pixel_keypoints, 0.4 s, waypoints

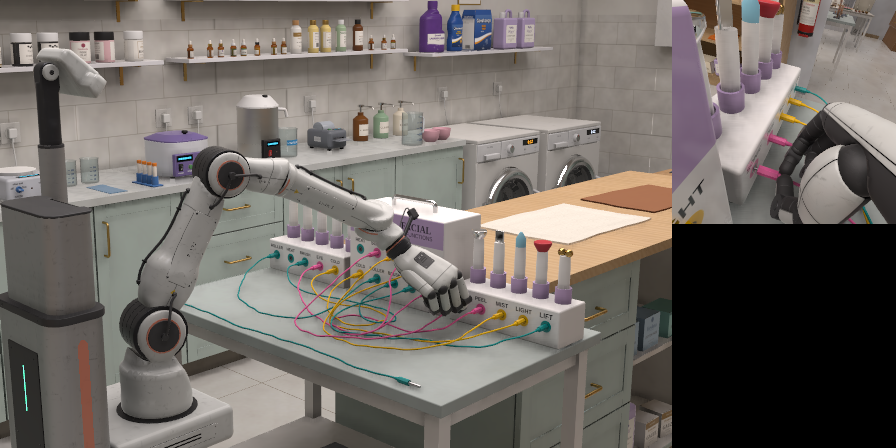R 274 209 2263, 30 82 49, 71 15 -68, 0, tips 23 57 154, 26 78 157, 10 62 98, -14 58 88, -31 57 79. Base. Camera 746, 0 -98 -22

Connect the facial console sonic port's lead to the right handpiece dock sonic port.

R600568502609625502616628502t502508496i501492496m500501495r500501495l501502496 B501500501
